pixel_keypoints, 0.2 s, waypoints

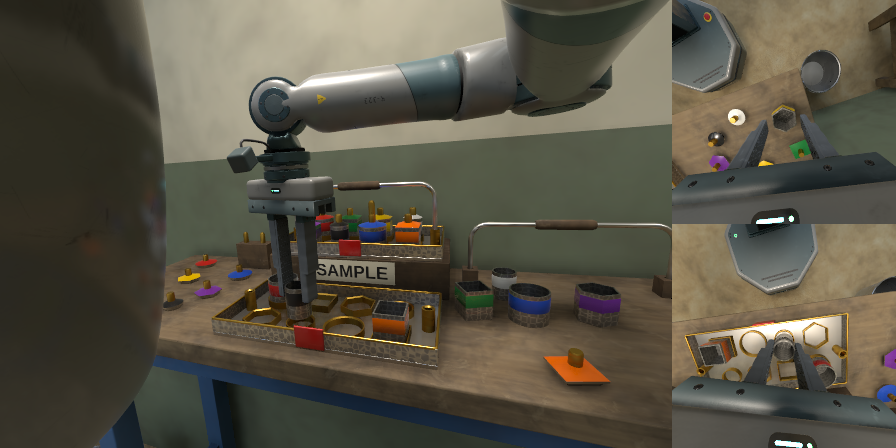R -58 99 475, 6 98 19, -81 -6 59, 36. L -486 88 647, 7 98 20, -85 -5 52, 60. Camera 256, -6 -98 -20

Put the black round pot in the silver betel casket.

R454494505467611528457607483 L254493508259574507277581508
